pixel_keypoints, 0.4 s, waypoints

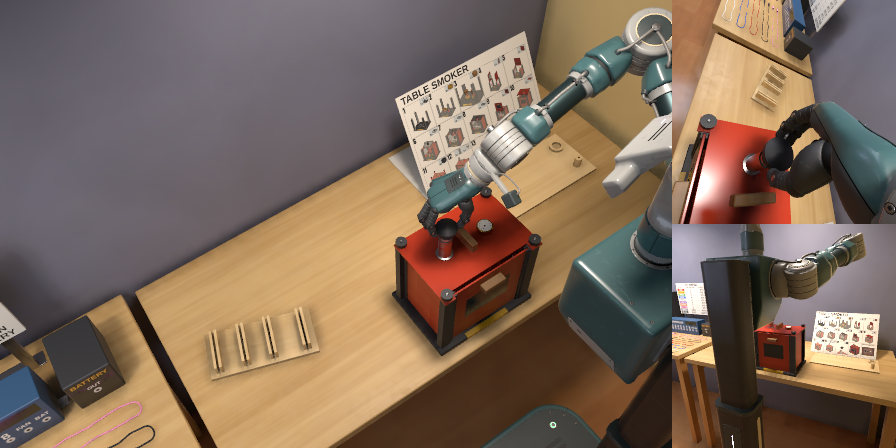R 226 4 1390, 8 59 80, -98 18 -3, 39, tips 15 20 124, 25 74 126, 6 74 126, -10 43 56, -20 38 54. Base. Camera 1477, -9 -58 -81

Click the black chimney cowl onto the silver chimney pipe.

R612447501619499501598505501t502521495i499489498m500491497r500499500l501501499 B500500500
